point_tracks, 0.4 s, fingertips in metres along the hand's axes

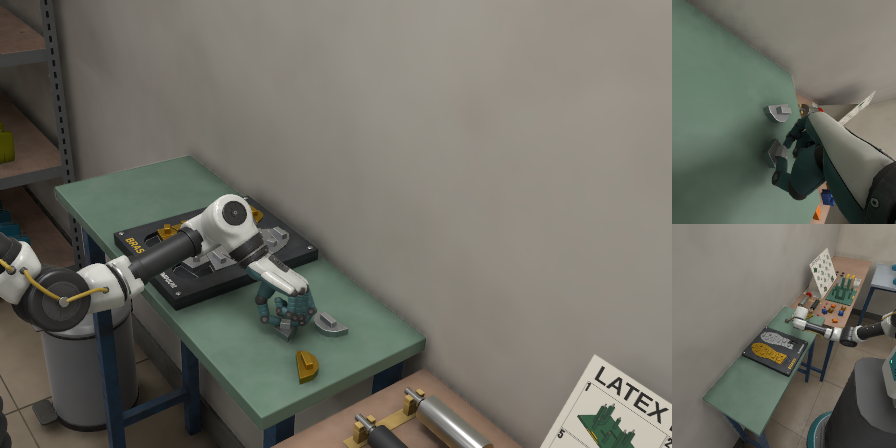R -88 186 1292, -3 99 17, 100 5 -9, 6, tips 18 31 106, 18 61 108, 7 43 71, -10 40 63, -21 39 57. Base. Camera 829, 7 -86 -50
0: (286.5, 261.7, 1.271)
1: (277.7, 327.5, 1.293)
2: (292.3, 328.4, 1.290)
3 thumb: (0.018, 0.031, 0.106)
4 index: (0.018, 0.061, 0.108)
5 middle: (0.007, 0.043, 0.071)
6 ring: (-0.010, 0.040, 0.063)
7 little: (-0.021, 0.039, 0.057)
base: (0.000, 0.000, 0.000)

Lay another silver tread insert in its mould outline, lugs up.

0: (287.4, 249.0, 1.258)
1: (280.2, 315.8, 1.279)
2: (291.5, 316.5, 1.277)
3 thumb: (0.019, 0.038, 0.103)
4 index: (0.019, 0.052, 0.104)
5 middle: (0.007, 0.043, 0.068)
6 ring: (-0.010, 0.040, 0.060)
7 little: (-0.021, 0.039, 0.054)
